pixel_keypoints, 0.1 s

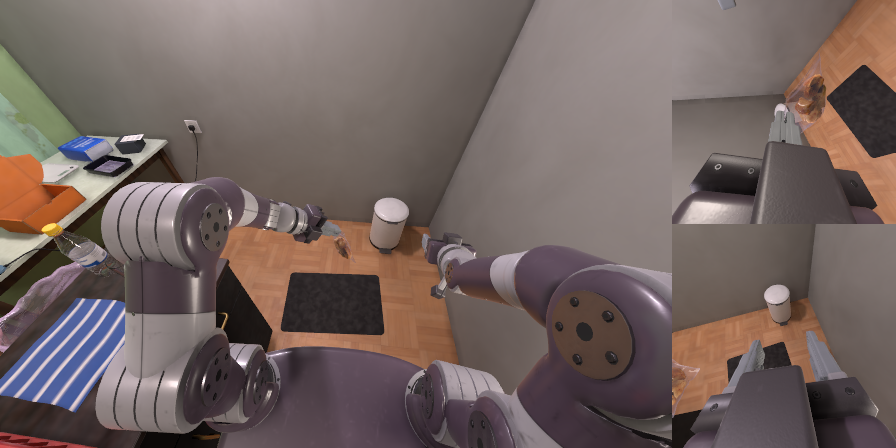R 284 49 618, 20 -21 96, 98 14 -17, 62. L -3 19 662, 72 19 67, -56 73 39, 2. Base. Head 5 48. Camera 1505, 0 -67 -75

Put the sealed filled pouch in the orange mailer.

R614548498 L465496498495514501501503496 B527500500
